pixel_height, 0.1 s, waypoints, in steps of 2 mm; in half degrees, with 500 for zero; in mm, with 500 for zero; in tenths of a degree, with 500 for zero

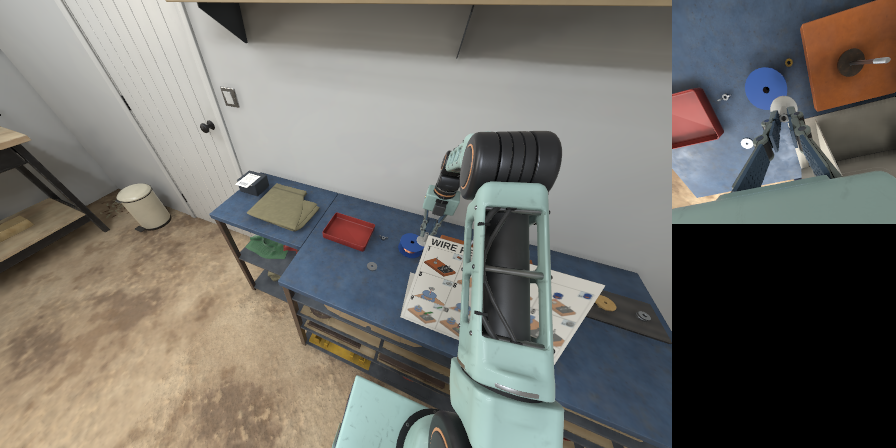R 336 607 556, 0 100 0, 92 0 -40, 14. Base. Camera 1543, 0 71 70, 100 0 0

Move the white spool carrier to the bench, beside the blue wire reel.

R405234454500499500486 B500500500
